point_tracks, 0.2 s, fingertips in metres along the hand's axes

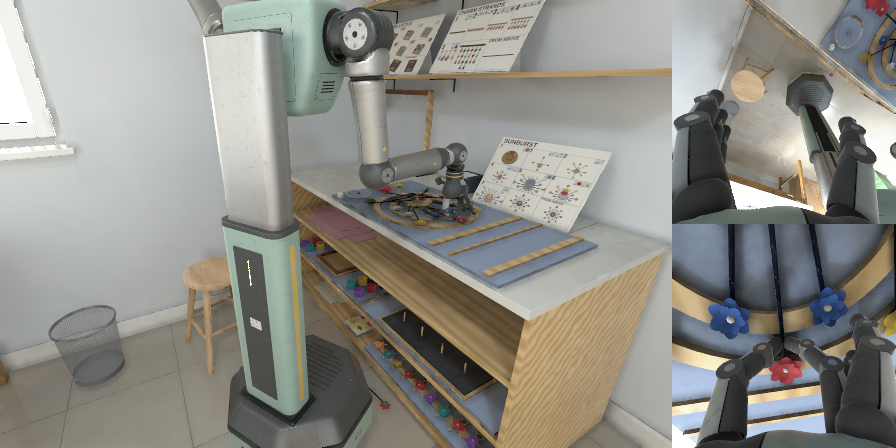R 432 -28 1293, 11 90 42, 87 -29 40, 0, tips 0 -11 144, 23 79 145, 0 7 146, -23 84 143. L -219 -598 1437, 1 92 38, 84 19 -50, 126, tips 0 76 145, 23 -74 147, 0 -74 147, -23 -74 147. Base. Camera 1308, -2 -92 -38
0: (453.4, 184.5, 1.243)
1: (450.2, 216.1, 1.289)
2: (454.3, 214.5, 1.298)
3 thumb: (0.000, -0.011, 0.144)
4 index: (0.023, 0.079, 0.145)
5 middle: (0.000, 0.007, 0.146)
6 ring: (-0.023, 0.084, 0.143)
10: (279.4, 44.2, 1.392)
11: (295.6, 76.7, 1.401)
12: (268.3, 77.3, 1.474)
13 thumb: (0.000, 0.076, 0.145)
14 index: (0.023, -0.074, 0.147)
15 middle: (0.000, -0.074, 0.147)
16 ring: (-0.023, -0.074, 0.147)
base: (0.000, 0.000, 0.000)

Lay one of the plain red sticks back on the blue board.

0: (453.5, 184.5, 1.242)
1: (450.3, 216.1, 1.289)
2: (454.3, 214.5, 1.297)
3 thumb: (0.000, -0.005, 0.142)
5 middle: (0.000, -0.001, 0.142)
6 ring: (-0.023, 0.089, 0.140)
10: (279.5, 44.2, 1.392)
11: (295.7, 76.7, 1.401)
12: (268.3, 77.2, 1.474)
base: (0.000, 0.000, -0.001)
